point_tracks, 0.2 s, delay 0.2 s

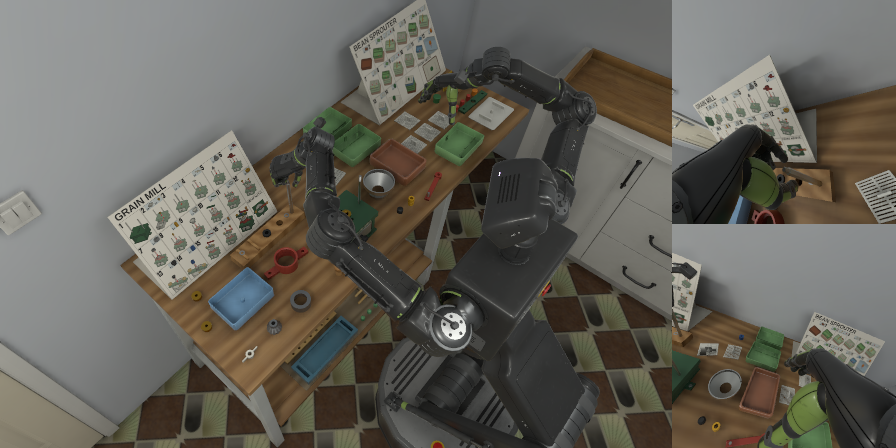R 287 -324 1427, -18 69 70, -62 -63 47, 96, tips 15 -12 123, 21 106 124, 4 106 125, -13 107 122, -28 104 102. L -141 -121 1463, 1 58 81, 98 14 -12, 15, tips 15 -25 125, 15 -68 126, 6 -43 74, -10 -40 66, -22 -39 59. Base. Camera 1287, -1 -59 -81
0: (450.5, 70.5, 1.344)
1: (450.8, 119.7, 1.400)
2: (421.7, 98.2, 1.454)
3: (0.015, -0.012, 0.123)
4: (0.021, 0.106, 0.124)
5: (0.004, 0.106, 0.125)
6: (-0.013, 0.107, 0.122)
7: (-0.028, 0.104, 0.102)
10: (282.4, 152.6, 1.365)
11: (292.3, 182.1, 1.461)
12: (280.5, 180.5, 1.465)
13: (0.015, -0.025, 0.125)
14: (0.015, -0.068, 0.126)
15: (0.006, -0.043, 0.074)
16: (-0.010, -0.040, 0.066)
17: (-0.022, -0.039, 0.059)
base: (0.000, 0.000, 0.000)

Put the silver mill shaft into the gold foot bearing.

0: (450.5, 70.5, 1.344)
1: (450.8, 119.8, 1.400)
2: (421.8, 98.3, 1.455)
10: (283.0, 156.3, 1.377)
11: (292.7, 185.4, 1.472)
12: (281.1, 183.8, 1.476)
13: (0.015, -0.026, 0.125)
14: (0.015, -0.069, 0.126)
17: (-0.021, -0.039, 0.060)
